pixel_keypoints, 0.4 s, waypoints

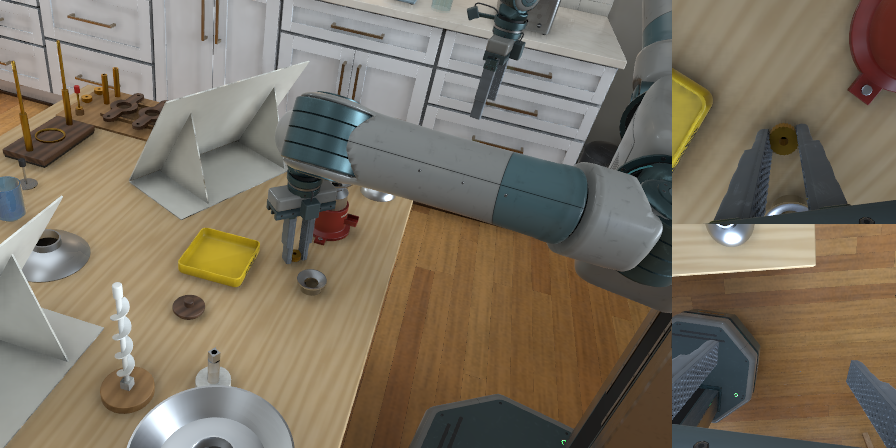R 352 -286 1383, -14 80 58, 45 -47 76, 128. L -86 64 1215, -14 80 59, 87 -19 46, 25. Base. Camera 791, 14 -80 -59

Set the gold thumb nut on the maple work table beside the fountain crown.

R662246500638335500654305500 L464473499472538502446548496 B500500500
